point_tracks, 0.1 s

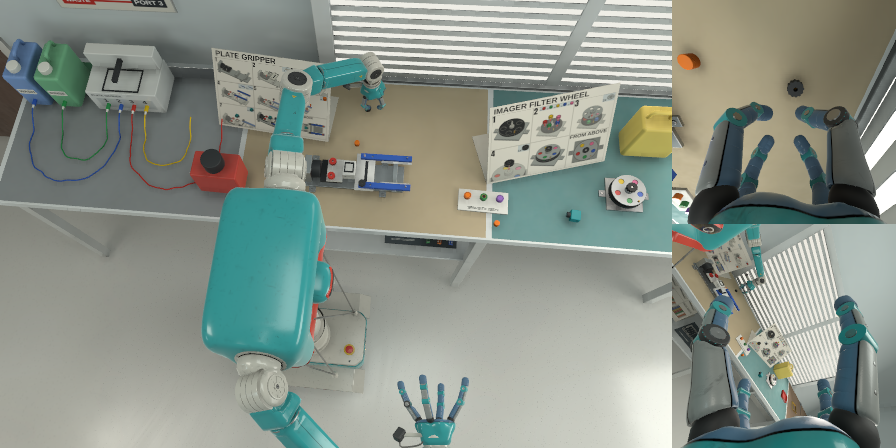R 213 355 1223, 0 -92 40, 91 -17 -39, 126, tips 0 -73 123, 72 0 123, 0 72 123, -72 0 123. L 135 -438 1983, 11 33 94, -68 -67 31, 38, tips 0 26 123, 25 0 123, 0 -26 123, -26 0 123. Base. Camera 1814, -6 -33 -94
0: (435.2, 441.6, 1.175)
1: (400.0, 385.1, 1.251)
2: (464.4, 381.6, 1.195)
3: (0.000, -0.073, 0.123)
4: (0.072, 0.000, 0.123)
5: (0.000, 0.072, 0.123)
6: (-0.072, 0.000, 0.123)
10: (371.1, 82.0, 1.870)
11: (367.1, 96.3, 1.992)
12: (378.4, 105.9, 1.974)
13: (0.000, 0.026, 0.123)
14: (0.025, 0.000, 0.123)
15: (0.000, -0.026, 0.123)
16: (-0.026, 0.000, 0.123)
base: (0.000, 0.000, 0.000)

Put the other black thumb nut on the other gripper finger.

0: (435.2, 441.7, 1.175)
1: (400.0, 385.1, 1.251)
2: (464.4, 381.6, 1.195)
10: (367.5, 80.0, 1.883)
11: (361.6, 95.0, 2.003)
12: (374.4, 103.0, 1.988)
